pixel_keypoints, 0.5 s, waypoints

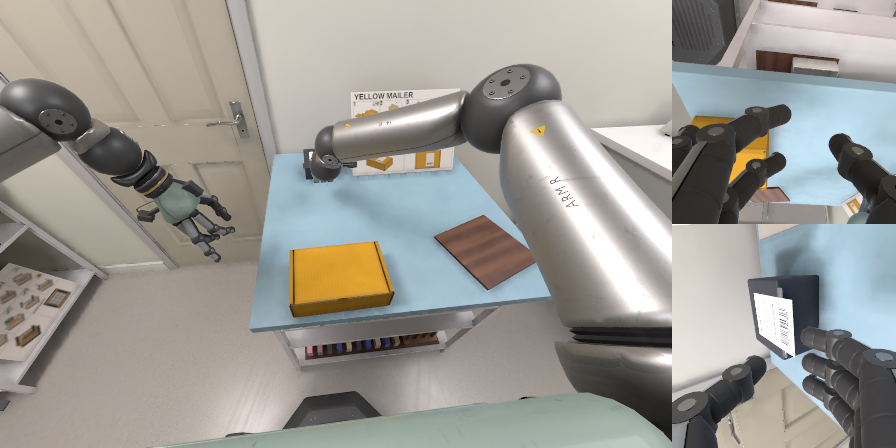R -48 -199 761, -11 -26 96, 7 96 26, 28, tips 0 -24 145, 23 22 146, 0 22 146, -23 22 147. L -271 14 539, 42 57 71, -14 -73 67, 105, tips 0 47 145, 23 -4 147, 0 -75 146, -23 -4 147. Base. Head -6 47. Camera 550, 0 -68 -73

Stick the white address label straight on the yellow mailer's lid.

R488435590484404549485429570t500500500i500500500m500500500r500500500 L339458500389484490381534512t500491500i500500500m500510501r500500500 B500500500
